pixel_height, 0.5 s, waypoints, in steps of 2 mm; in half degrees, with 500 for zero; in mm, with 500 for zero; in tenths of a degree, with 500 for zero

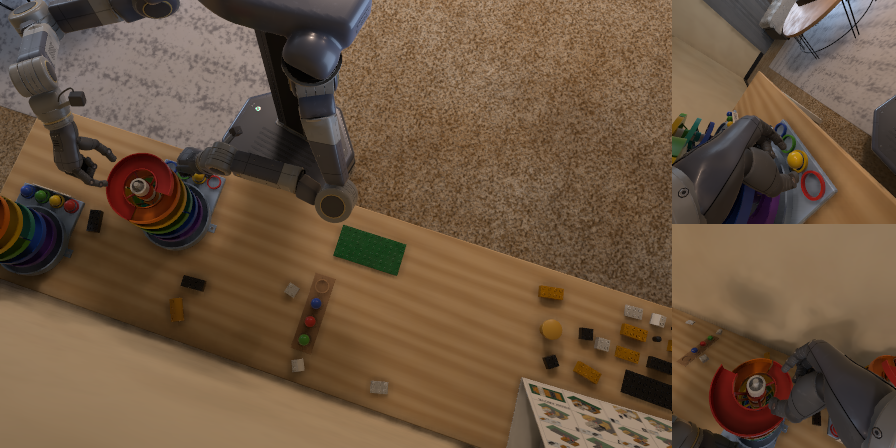R -515 1148 375, 46 88 -10, -24 2 -97, 27, tips 15 18 124, 15 76 126, 6 43 74, -10 40 66, -21 39 59. L -391 1463 475, -8 99 -15, 87 0 -48, 23, tips 15 -20 125, 14 -73 125, 7 -44 73, -10 -40 66, -22 -40 57. Base. Camera 2250, 0 98 21, 100 0 0

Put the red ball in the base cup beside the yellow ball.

R106169551500500500501t500500500i500499500m500500500r500500500l501500499 L246203402511462496499t500500500i500500500m500501501r500500500l501500501 B500500500
